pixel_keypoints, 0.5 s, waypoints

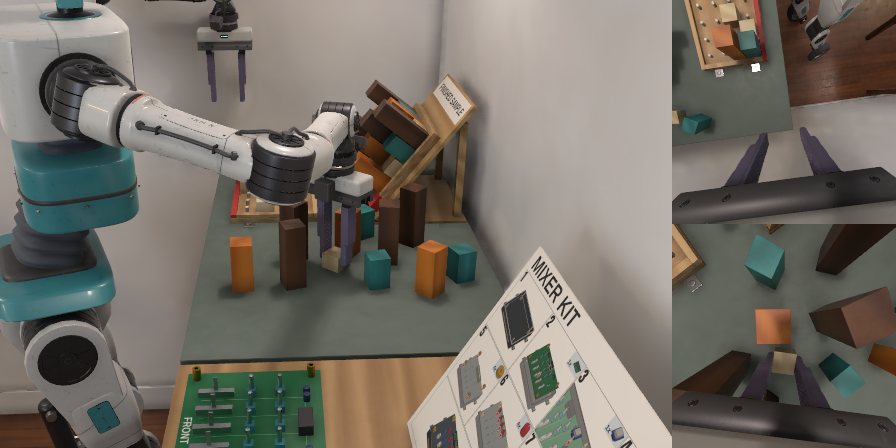R 0 56 1426, -1 91 42, 79 26 -55, 37. L -268 -318 1908, 0 91 42, -100 2 -6, 58. Camera 675, 1 -91 -42

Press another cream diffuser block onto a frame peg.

R497381489486468488506478492 L389236500376309500408308500
